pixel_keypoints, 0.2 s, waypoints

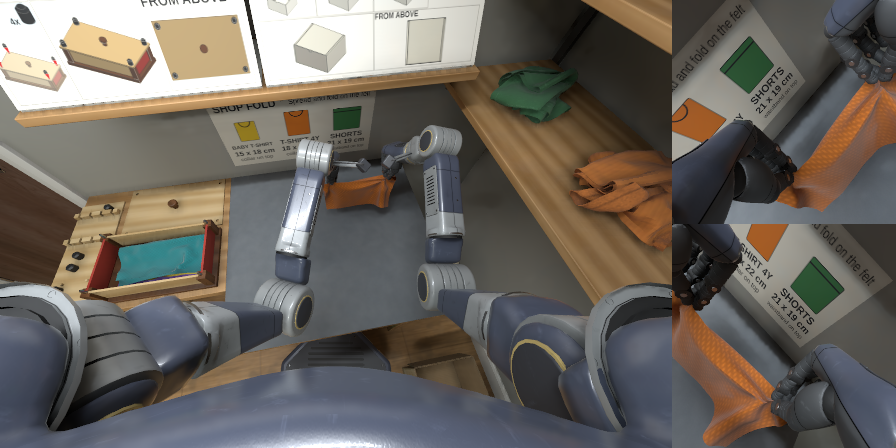R 159 -154 747, 0 50 87, -42 -79 45, 0, tips 15 38 125, 21 49 125, 7 49 126, -13 47 122, -27 49 109. L -12 -131 735, 0 49 87, -13 86 -49, 0, tips 14 -45 123, 22 -52 126, 5 -48 126, -13 -47 122, -27 -49 109. Base. Head 0 60. Camera 724, 0 -50 -87

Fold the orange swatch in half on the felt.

R555383488549432489546426489t505538480i499482491m497488494r500501500l500500500 L490395486491443487491436488t506468482i497522490m500512493r500500500 B500500500
